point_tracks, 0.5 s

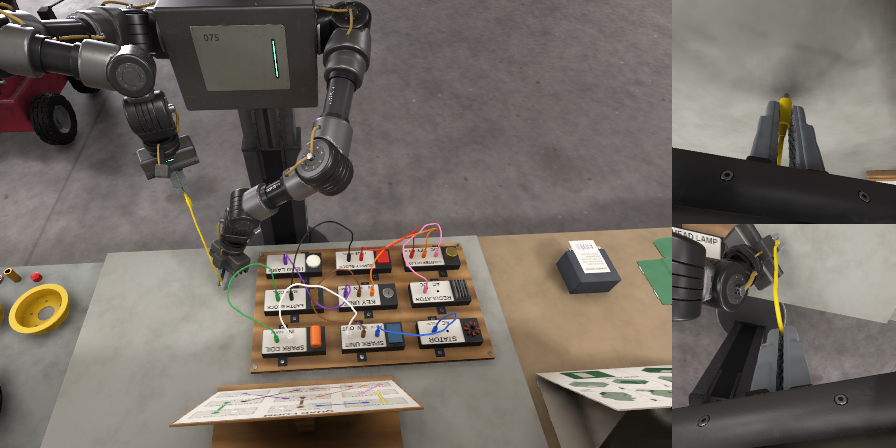R -355 -83 931, 0 61 79, -88 37 -29, 3. L -318 167 1139, -32 82 47, 75 52 -40, 11. Base. Camera 1032, 0 -62 -79
0: (163.6, 147.3, 0.836)
1: (185.9, 185.3, 0.934)
2: (176.2, 188.7, 0.928)
10: (230.7, 248.7, 1.083)
11: (225.6, 285.6, 1.133)
12: (218.7, 279.3, 1.146)
base: (0.000, 0.000, 0.000)

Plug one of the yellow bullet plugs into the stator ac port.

0: (163.5, 147.3, 0.836)
1: (185.2, 185.5, 0.934)
2: (176.6, 188.5, 0.928)
10: (231.2, 247.0, 1.075)
11: (224.8, 283.2, 1.127)
12: (220.3, 279.0, 1.135)
